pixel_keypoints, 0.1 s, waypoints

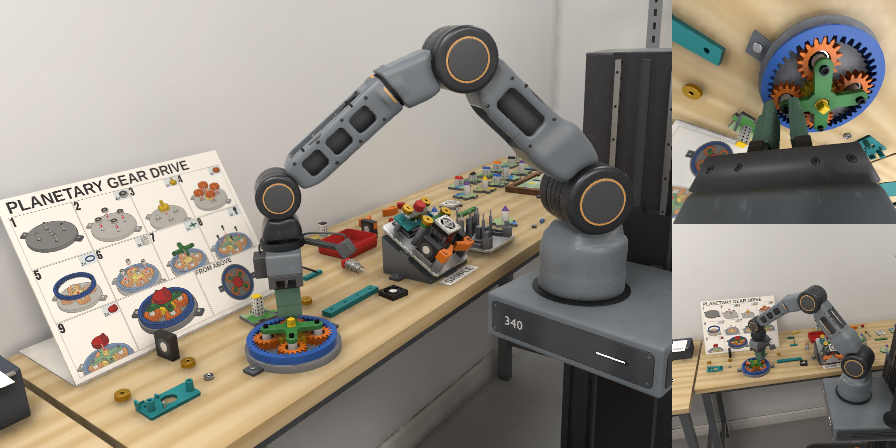R -75 132 1040, 8 95 29, 8 29 -95, 15. Base. Camera 482, -7 -95 -29

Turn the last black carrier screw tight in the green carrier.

R437515503445614501445625506 B500500500
